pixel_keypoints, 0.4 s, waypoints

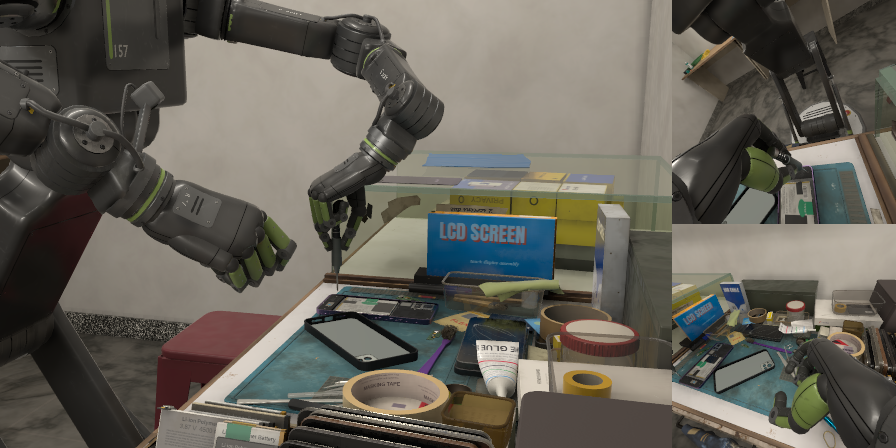R -91 48 801, 20 62 76, 95 5 -30, 16, tips 17 25 107, 17 69 108, 6 44 74, -10 40 66, -21 39 59. L -1 26 1093, -2 96 28, 100 0 6, 2, tips 17 -34 124, 16 -56 126, 6 -45 62, -10 -44 56, -20 -38 54. Base. Camera 349, -1 -98 -21

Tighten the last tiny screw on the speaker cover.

R378458500398564501432567499t500499500i500501500m500500499l500500500 L502406501505525501493526498t501482494i504519492m500500500r500500500l501500500 B500500500
